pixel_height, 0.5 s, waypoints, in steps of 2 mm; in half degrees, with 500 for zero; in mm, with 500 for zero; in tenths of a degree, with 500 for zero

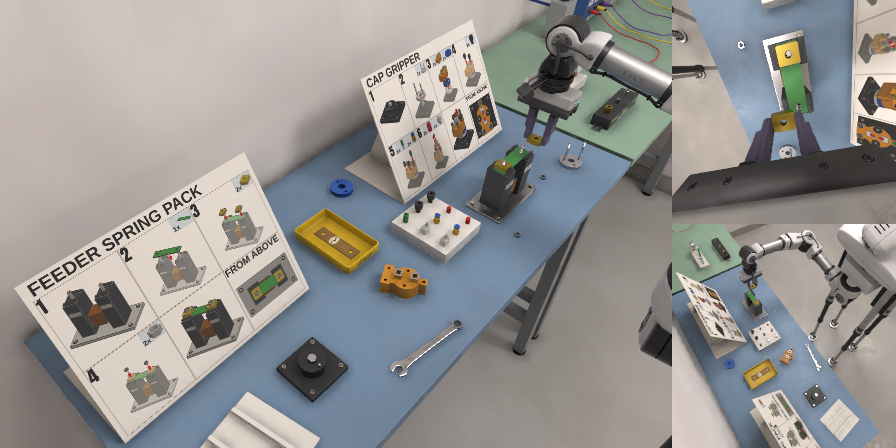R 437 688 992, -1 100 -1, -73 0 68, 30. Base. Camera 1736, 0 69 72, 100 0 0

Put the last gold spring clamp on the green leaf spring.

R524134518501500500470
